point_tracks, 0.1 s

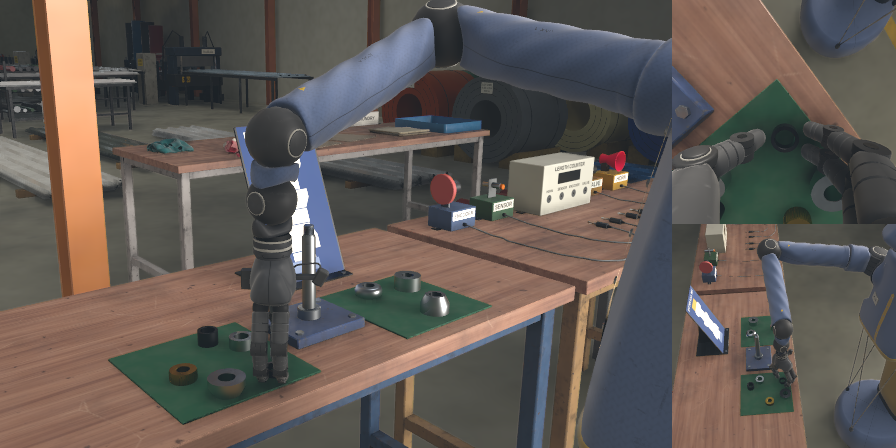R -98 218 1085, -1 97 25, -4 25 -97, 46, tips 0 -35 177, 15 33 178, -15 33 178. Base. Camera 508, 1 -97 -25
0: (272.5, 288.5, 1.055)
1: (276.3, 350.3, 1.117)
2: (271.2, 368.7, 1.054)
3: (0.000, -0.035, 0.177)
4: (0.015, 0.033, 0.178)
5: (-0.015, 0.033, 0.178)
base: (0.000, 0.000, 0.000)

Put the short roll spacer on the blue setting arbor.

0: (273.1, 289.9, 1.055)
1: (276.7, 351.8, 1.117)
2: (271.8, 369.8, 1.054)
3: (0.000, -0.031, 0.177)
4: (0.015, 0.030, 0.178)
5: (-0.015, 0.030, 0.178)
